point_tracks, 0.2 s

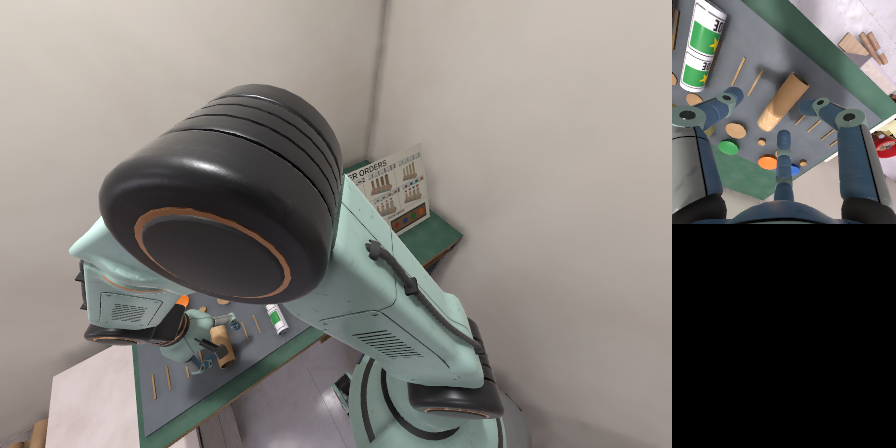R -292 281 529, 3 60 80, -78 52 -35, 61, tips 0 -58 146, 25 14 147, -25 14 147. Base. Camera 700, 0 -63 -77
0: (182.0, 331.3, 0.433)
1: (227.6, 330.4, 0.543)
2: (194.3, 354.4, 0.514)
3: (0.000, -0.058, 0.146)
4: (0.025, 0.014, 0.147)
5: (-0.025, 0.014, 0.147)
base: (0.000, 0.000, 0.000)

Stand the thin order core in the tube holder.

0: (178.7, 343.9, 0.440)
1: (222.5, 344.3, 0.548)
2: (187.5, 366.0, 0.518)
4: (0.024, 0.015, 0.147)
5: (-0.024, 0.014, 0.147)
